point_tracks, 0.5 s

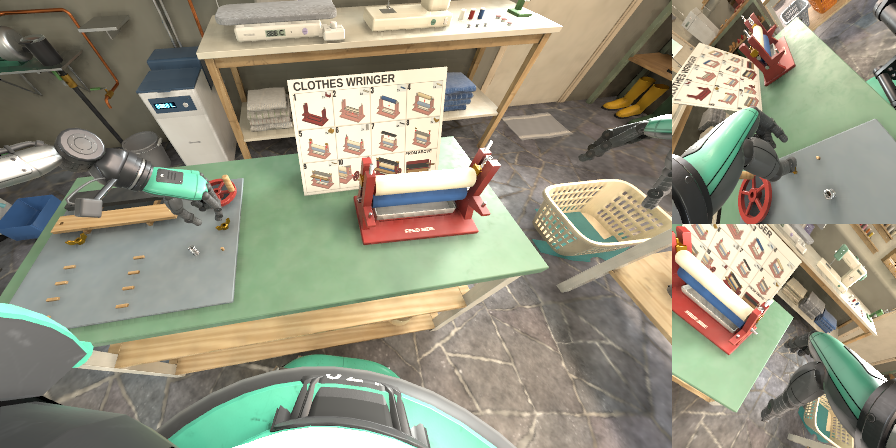R 482 -81 411, -1 58 82, -26 -79 56, 96, tips 15 -12 123, 21 106 124, 4 106 125, -13 107 122, -28 104 102. L -286 -12 533, 1 58 82, -96 24 -16, 15, tips 15 -26 124, 15 -68 126, 6 -43 74, -10 -40 66, -21 -39 60. Base. Head 6 50. Camera 546, -1 -58 -82
0: (705.7, 107.3, 0.313)
1: (650.4, 200.4, 0.378)
2: (588.2, 154.0, 0.443)
3: (0.015, -0.012, 0.123)
4: (0.021, 0.106, 0.124)
5: (0.004, 0.106, 0.125)
6: (-0.013, 0.107, 0.122)
7: (-0.028, 0.104, 0.102)
10: (176.4, 178.2, 0.435)
11: (197.9, 219.5, 0.530)
12: (214.3, 215.7, 0.536)
13: (0.015, -0.026, 0.124)
14: (0.015, -0.068, 0.126)
15: (0.006, -0.043, 0.074)
16: (-0.010, -0.040, 0.066)
17: (-0.021, -0.039, 0.060)
base: (0.000, 0.000, 0.000)
head: (0.106, 0.871)

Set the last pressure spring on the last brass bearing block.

0: (705.4, 107.3, 0.313)
1: (650.3, 200.4, 0.379)
2: (588.1, 154.0, 0.443)
10: (151.2, 205.1, 0.458)
11: (176.2, 240.2, 0.553)
12: (192.1, 236.2, 0.559)
